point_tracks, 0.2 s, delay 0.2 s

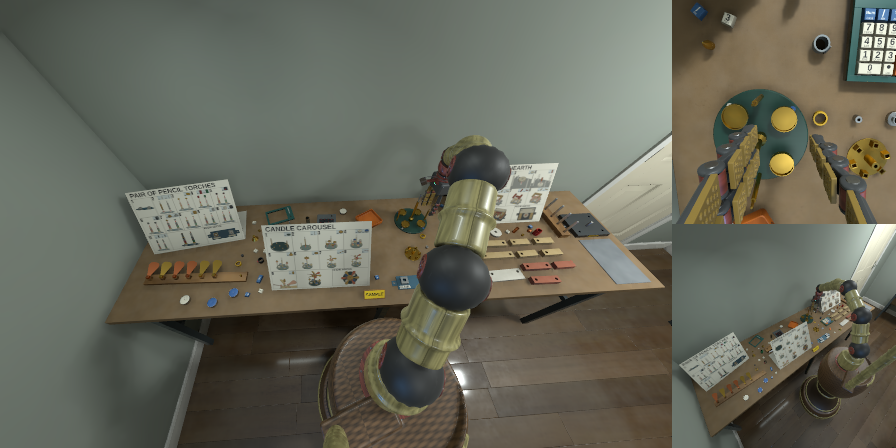R 437 -79 1048, 1 61 79, 11 79 -60, 52. Base. Camera 938, 0 -61 -79
0: (437.5, 187.3, 0.953)
1: (425.5, 200.5, 1.070)
2: (431.2, 212.0, 1.026)
base: (0.000, 0.000, 0.000)

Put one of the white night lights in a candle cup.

0: (439.9, 182.0, 0.861)
1: (425.8, 197.0, 0.979)
2: (433.7, 209.9, 0.933)
